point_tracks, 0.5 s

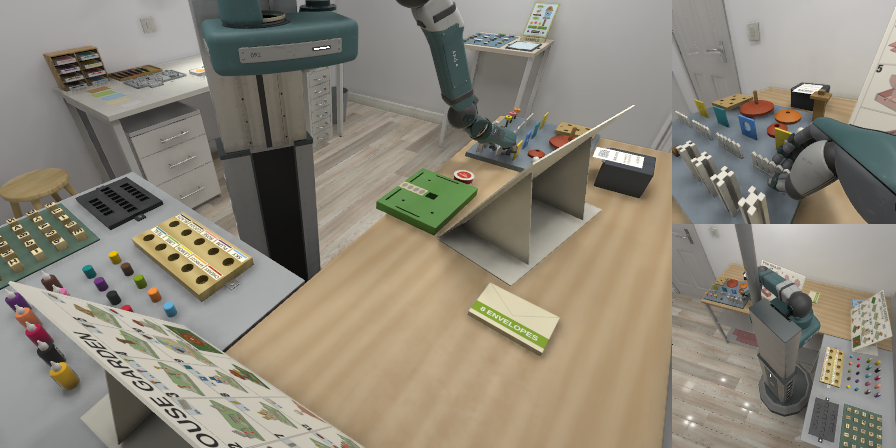R 517 -238 1121, 32 22 92, 89 27 -37, 13, tips 15 33 124, 24 61 126, 6 61 126. Base. Camera 1357, -2 -79 -62
0: (502.9, 130.1, 1.011)
1: (493.1, 146.6, 1.127)
2: (504.1, 148.6, 1.115)
3: (0.015, 0.033, 0.124)
4: (0.024, 0.061, 0.126)
5: (0.006, 0.061, 0.126)
base: (0.000, 0.000, 0.000)

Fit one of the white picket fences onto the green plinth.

0: (503.0, 129.9, 1.010)
1: (495.3, 146.9, 1.124)
2: (502.0, 148.1, 1.117)
3: (0.015, 0.038, 0.124)
4: (0.024, 0.051, 0.125)
5: (0.006, 0.051, 0.126)
